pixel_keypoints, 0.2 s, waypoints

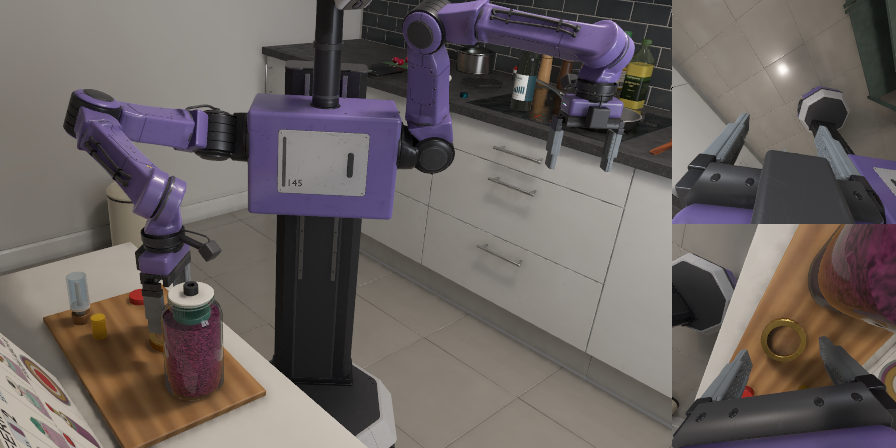R -284 146 1092, -3 91 42, -18 41 -89, 94. L 453 -115 1187, -6 90 42, -100 -5 -3, 94. Base. Camera 687, 6 -90 -42

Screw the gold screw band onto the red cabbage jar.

R331553511347617510324672510 L754312500 B500500500
